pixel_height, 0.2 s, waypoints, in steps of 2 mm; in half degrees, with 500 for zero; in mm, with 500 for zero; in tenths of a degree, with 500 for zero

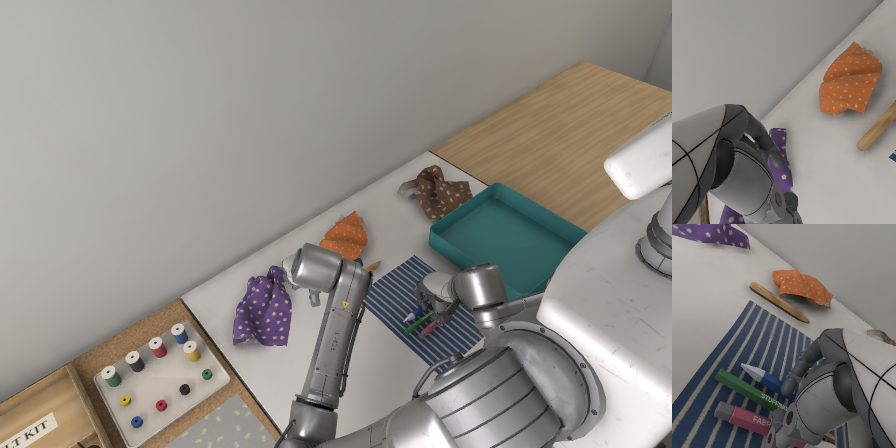R 171 966 679, 0 100 0, -53 0 85, 7, tips 17 35 123, 18 68 124, 7 48 69, -11 46 62. L -105 880 686, 0 100 0, 44 0 -90, 17, tips 16 -28 123, 17 -73 123, 7 -47 80, -11 -43 71. Base. Camera 1783, -4 70 71, 100 5 0

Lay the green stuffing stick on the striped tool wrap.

R429311410500499500501t500500500i501500500m500500500r500500500 L308291452500500500500t500500500i500500501m500500500r500500500 B501499500
